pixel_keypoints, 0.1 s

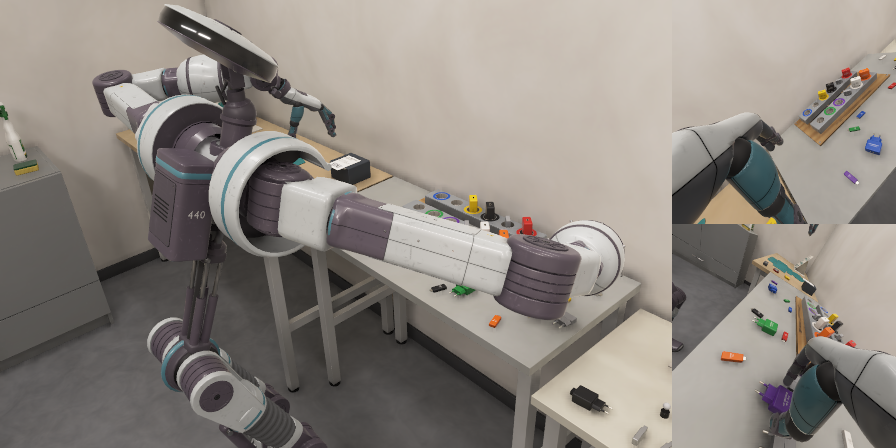R 528 197 1498, 10 86 50, -41 -42 81, 31, tips 21 23 153, 22 93 154, 9 55 92. L -79 -281 1880, 9 86 50, -92 26 -29, 119, tips 22 14 152, 30 -130 154, 6 -130 154. Base. Camera 1008, -9 -86 -50

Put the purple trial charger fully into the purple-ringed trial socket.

R706560510711627507695610511t500500500i500500500m500500500 L470314500 B500500500
